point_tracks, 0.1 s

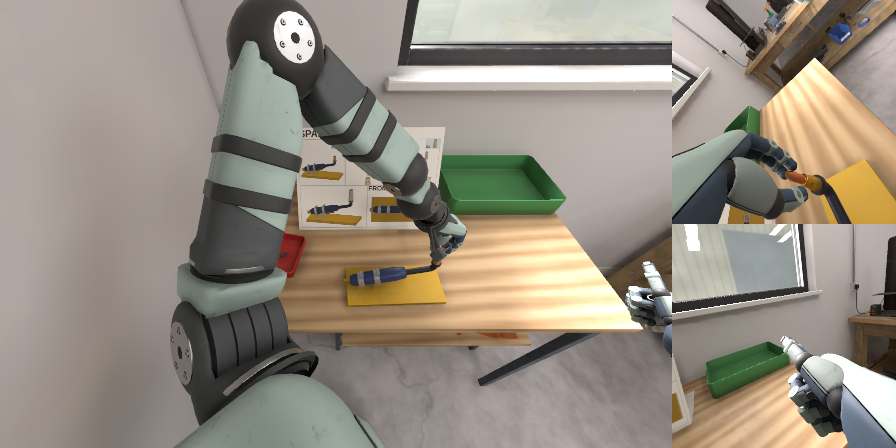R 465 116 450, -46 -21 86, 82 -48 32, 0, tips 55 80 67, 19 34 50, 5 31 48, -10 29 45. L 234 57 585, 1 65 76, -94 26 -21, 18, tips 13 -24 105, 20 -54 105, 5 -55 106, -8 -34 55. Base. Head 52 49. Camera 1487, 0 -66 -75
0: (729.0, 330.3, 0.347)
1: (603.4, 294.2, 0.447)
2: (609.1, 287.7, 0.454)
3: (0.055, 0.080, 0.067)
4: (0.019, 0.034, 0.050)
5: (0.005, 0.031, 0.048)
6: (-0.010, 0.029, 0.045)
10: (458.9, 211.7, 0.494)
11: (432.8, 251.2, 0.581)
12: (447.4, 246.4, 0.589)
13: (0.013, -0.024, 0.105)
14: (0.020, -0.054, 0.105)
15: (0.005, -0.055, 0.106)
16: (-0.008, -0.034, 0.055)
base: (0.000, 0.000, 0.000)
head: (0.900, 0.850)

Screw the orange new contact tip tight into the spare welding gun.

0: (729.8, 330.7, 0.347)
1: (603.9, 294.5, 0.447)
2: (609.6, 288.0, 0.453)
3: (0.054, 0.080, 0.067)
4: (0.020, 0.037, 0.047)
5: (0.004, 0.036, 0.045)
6: (-0.010, 0.031, 0.041)
10: (460.1, 212.3, 0.493)
11: (436.8, 254.3, 0.575)
12: (445.6, 244.2, 0.593)
head: (0.898, 0.850)
